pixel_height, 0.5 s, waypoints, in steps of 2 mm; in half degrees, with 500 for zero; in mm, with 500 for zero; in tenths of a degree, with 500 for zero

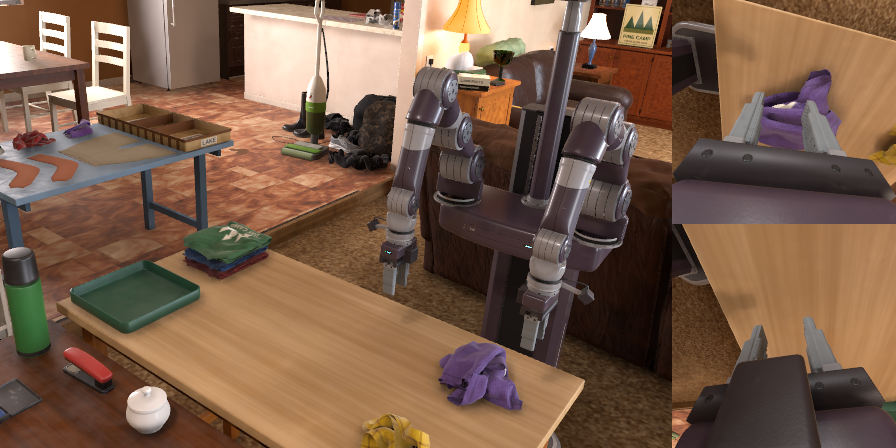R 184 776 1400, 0 100 0, -59 0 -81, 48. L 468 776 1186, 0 100 -1, -60 -1 -80, 48. Base. Camera 1711, 2 40 91, 100 -5 0

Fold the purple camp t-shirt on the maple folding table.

R394284468500500499500 L523346460499500501517 B500500500
